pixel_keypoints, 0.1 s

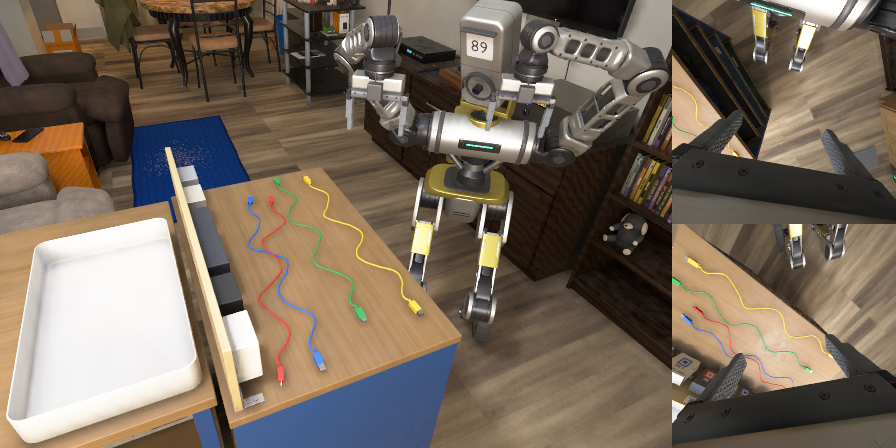R 92 -226 1031, -1 81 59, 96 17 -22, 110. L 429 -230 1064, -2 81 59, 96 17 -21, 110. Base. Camera 1543, 1 -81 -59

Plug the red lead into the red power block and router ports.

R542277500 L689282500 B558500500
